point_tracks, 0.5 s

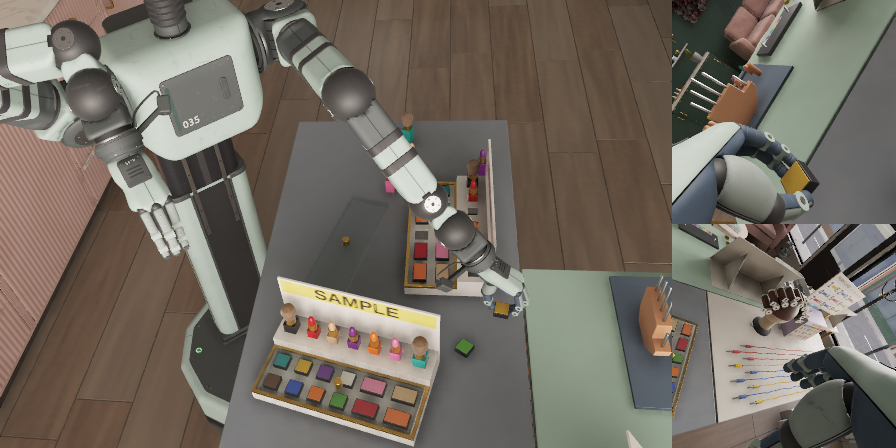R -240 1 959, 10 68 73, 52 58 -62, 81, tips 13 -10 103, 18 89 104, 3 90 105, -11 90 102. L 312 156 1262, 11 68 73, -93 -18 31, 24, tips 13 -22 104, 19 -59 105, 5 -58 105, -8 -34 51. Base. Camera 1120, -10 -68 -72
0: (140.4, 160.7, 0.872)
1: (154.2, 203.6, 0.990)
2: (180.1, 244.9, 0.928)
3: (0.013, -0.010, 0.103)
4: (0.018, 0.089, 0.104)
5: (0.003, 0.090, 0.105)
6: (-0.011, 0.090, 0.102)
10: (506.0, 265.7, 1.175)
11: (489.2, 303.6, 1.269)
12: (512.7, 308.8, 1.255)
13: (0.013, -0.022, 0.104)
14: (0.019, -0.059, 0.105)
15: (0.005, -0.058, 0.105)
16: (-0.008, -0.034, 0.051)
base: (0.000, 0.000, 0.000)

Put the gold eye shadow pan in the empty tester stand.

0: (140.1, 160.7, 0.872)
1: (154.0, 203.6, 0.991)
2: (179.8, 244.8, 0.928)
10: (502.9, 208.3, 1.118)
11: (490.2, 251.8, 1.212)
12: (505.0, 258.3, 1.198)
13: (0.013, -0.032, 0.102)
14: (0.019, -0.054, 0.104)
15: (0.005, -0.052, 0.103)
16: (-0.008, -0.035, 0.048)
